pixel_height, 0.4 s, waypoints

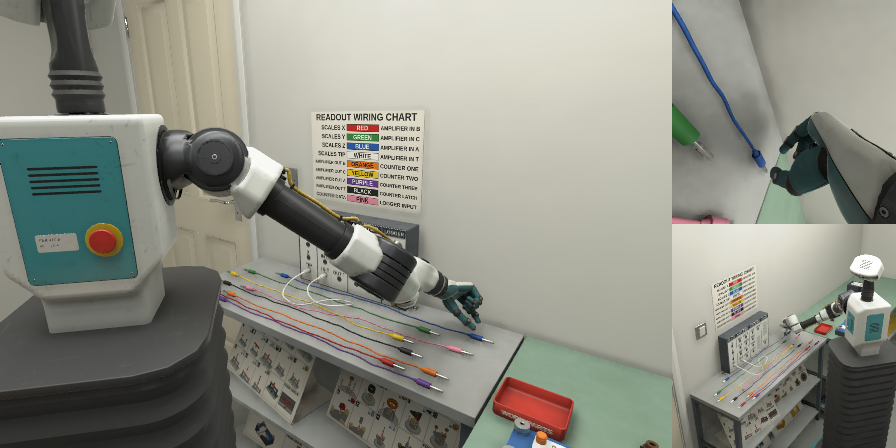R 353 547 951, 56 73 -39, 59 -2 81, 11, tips 15 28 124, 15 65 125, 6 43 74, -10 40 66, -21 39 59. Base. Camera 595, -1 28 96, 100 2 0

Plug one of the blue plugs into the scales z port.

R472333013500503501489t501510497i502490497m500500498r500500499l500501498 B500500500
